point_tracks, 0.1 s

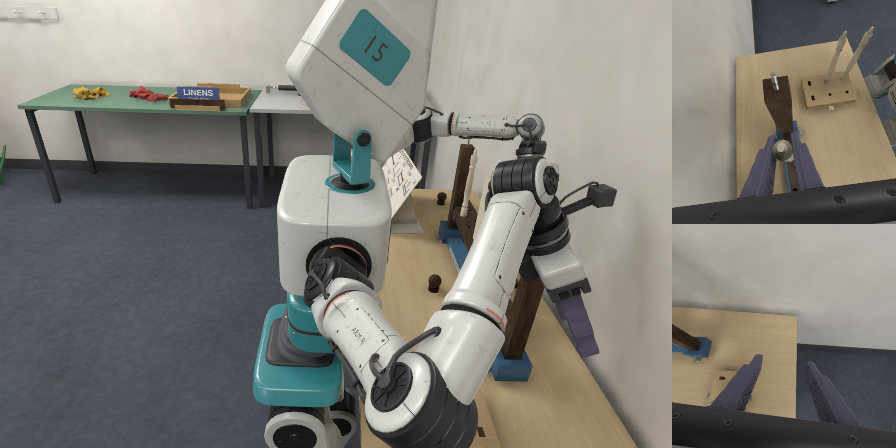R 355 154 646, 47 79 39, -9 48 -87, 65. L 494 10 1128, -3 100 -1, -100 -3 0, 22. Base. Camera 958, 3 -87 -49
0: (553.2, 266.1, 0.599)
1: (565.4, 308.5, 0.683)
2: (588.0, 348.7, 0.609)
10: (528.6, 180.2, 1.130)
11: (519.3, 226.5, 1.128)
12: (535.6, 227.0, 1.128)
base: (0.000, 0.000, 0.000)

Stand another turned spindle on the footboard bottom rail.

0: (553.2, 266.1, 0.599)
1: (565.3, 308.5, 0.683)
2: (587.9, 348.7, 0.609)
10: (528.7, 181.7, 1.131)
11: (523.5, 228.1, 1.129)
12: (531.9, 228.4, 1.129)
